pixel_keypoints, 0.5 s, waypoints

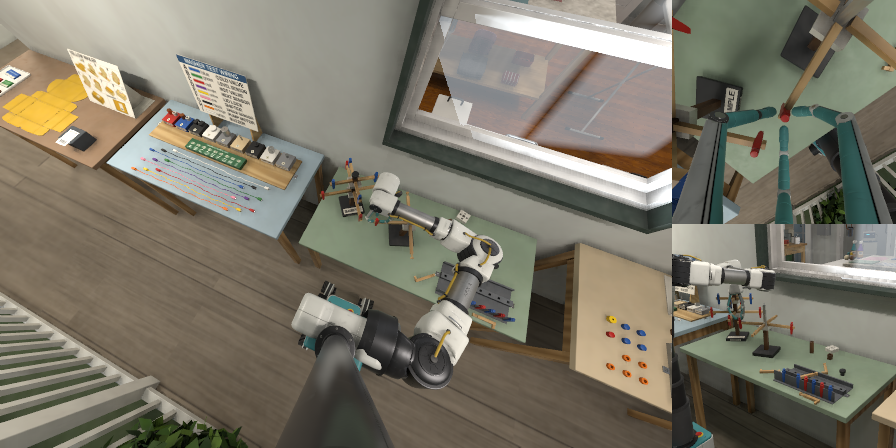R 196 -25 1065, 6 38 92, -7 92 -38, 28, tips 0 -20 199, 17 10 199, -18 10 199. Base. Camera 1178, 0 -38 -92

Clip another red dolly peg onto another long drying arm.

R550474457547482464545501459t500498500i502501500m498501500 B500500500
